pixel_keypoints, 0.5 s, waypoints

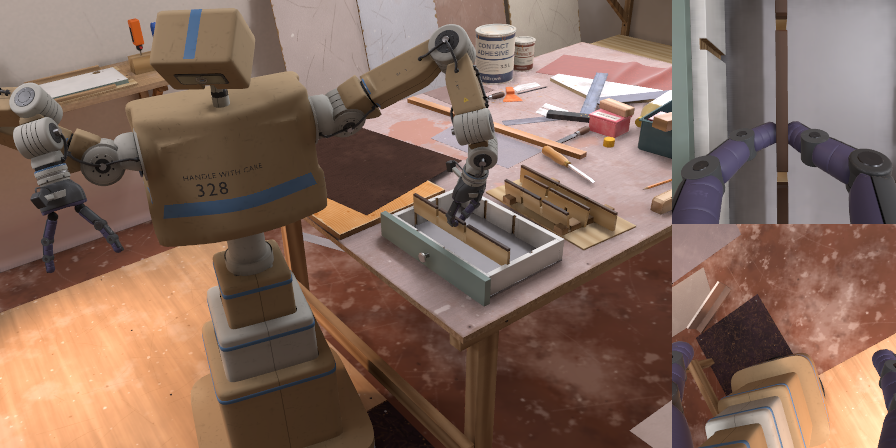R -487 61 1289, 30 94 14, -94 27 18, 126, tips 0 -74 146, 0 74 147. L 307 -9 1673, -9 66 75, 82 -38 43, 1, tips 0 8 145, 0 -10 146. Base. Camera 981, -8 -85 -52

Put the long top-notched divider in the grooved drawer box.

R226458500281531500215561500 L632451504623499503619501505t500475485i500546461 B500500500
